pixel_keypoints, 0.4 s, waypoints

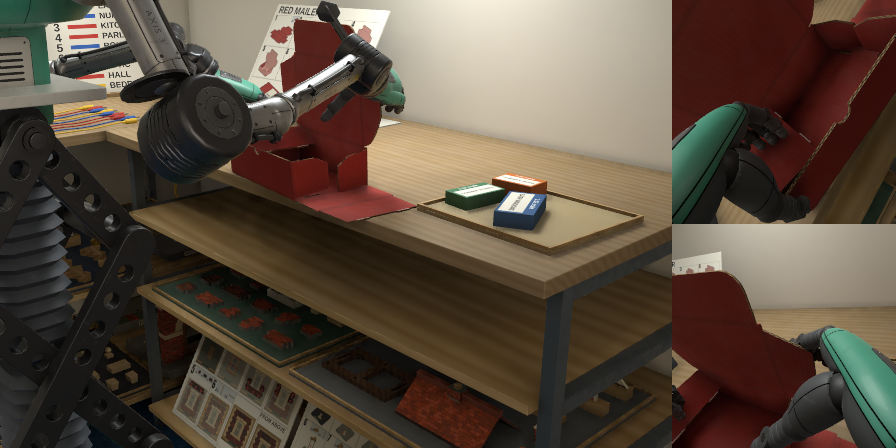R 31 -196 1297, -40 40 83, 75 -37 54, 96, tips 15 -12 123, 21 106 124, 4 106 125, -12 107 121, -28 104 102. L -159 -155 1446, 11 88 47, -97 19 -13, 70, tips 15 -5 124, 21 -89 125, 4 -90 126, -13 -90 121, -28 -91 108. Base. Camera 1205, -1 -95 -32

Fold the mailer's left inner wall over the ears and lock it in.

R550260500t500500500i500500500m500500500r500500500l500500500 L422269506391361502442369501t500500500i500500500m500499500r500500500l500500500 B500500500
